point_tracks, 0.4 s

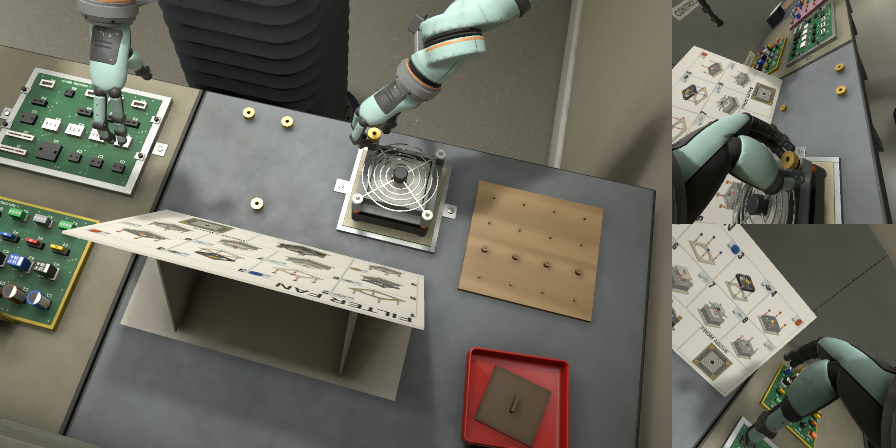R -261 -152 815, 0 39 92, -25 89 -38, 81, tips 13 -10 103, 18 89 104, 3 90 105. L 61 -138 969, 2 38 92, 89 -43 16, 23, tips 12 -22 105, 20 -57 106, 5 -57 105. Base. Camera 933, 0 -39 -92
0: (98.8, 43.0, 0.704)
1: (145.5, 72.6, 0.834)
2: (115.9, 137.2, 0.796)
3: (0.013, -0.010, 0.103)
4: (0.018, 0.089, 0.104)
5: (0.003, 0.090, 0.105)
10: (378.5, 86.1, 0.859)
11: (387.3, 126.3, 0.973)
12: (362.4, 137.7, 0.966)
13: (0.012, -0.022, 0.105)
14: (0.020, -0.057, 0.106)
15: (0.005, -0.057, 0.105)
base: (0.000, 0.000, 0.000)

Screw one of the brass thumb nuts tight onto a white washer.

0: (98.9, 43.0, 0.704)
1: (145.6, 72.7, 0.834)
2: (116.0, 137.3, 0.796)
10: (378.0, 85.7, 0.858)
11: (376.6, 120.4, 0.977)
12: (369.6, 143.8, 0.961)
14: (0.020, -0.056, 0.106)
